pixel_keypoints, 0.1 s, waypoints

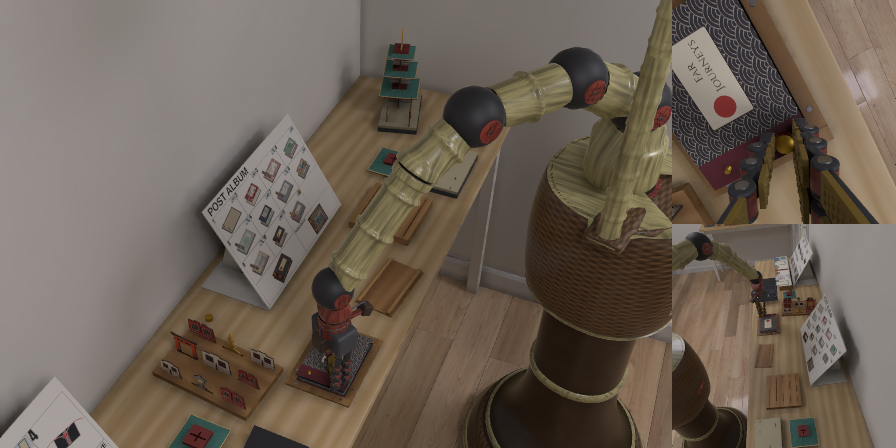R 0 326 1717, 2 73 68, 63 52 -58, 16. Base. Camera 1447, -1 -74 -67

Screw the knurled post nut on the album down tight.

R498672500496718499501733500 B500500501
